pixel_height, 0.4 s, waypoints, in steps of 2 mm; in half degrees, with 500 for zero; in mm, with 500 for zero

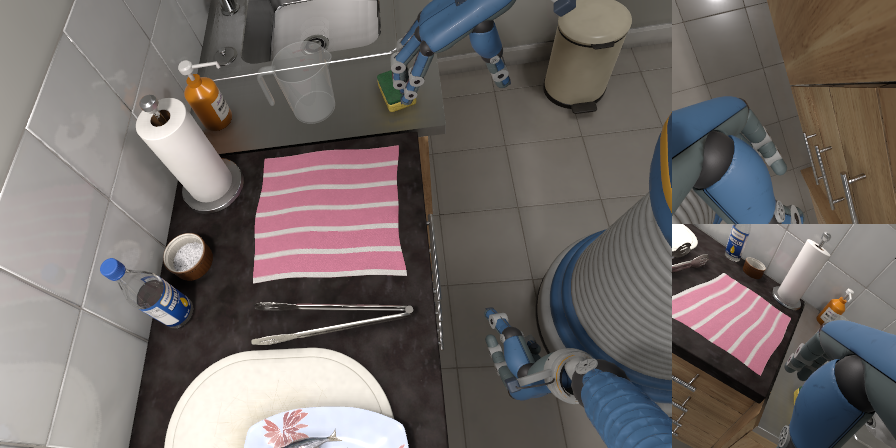R 82 744 695, 0 100 0, -100 0 0, 154, tips 26 -17 196, 37 167 199, 7 168 200, -22 168 194. L 124 1082 300, -33 42 84, -1 -90 45, 32, tips 27 -35 198, 27 -115 200, 10 -70 120, -18 -65 107. Camera 1774, -18 86 48, 98 20 0

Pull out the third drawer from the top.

R452084515500500500500 L473332284534457483501t500500500i500500500m500500500r500500500
